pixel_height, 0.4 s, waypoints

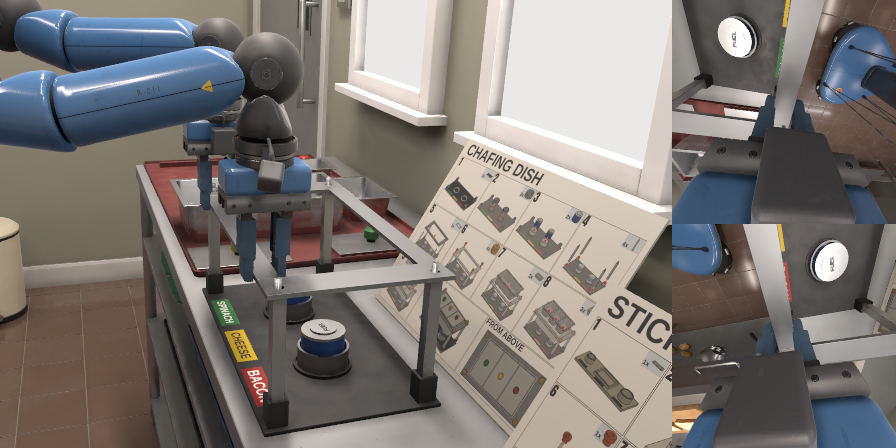R -71 310 751, -1 100 1, 94 1 34, 27. L -162 310 1005, -1 100 -1, -94 -2 -34, 27. Base. Camera 490, 1 32 95, 100 -4 0

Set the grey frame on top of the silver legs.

R261266179500500500516 L217199179500500500520 B500500500
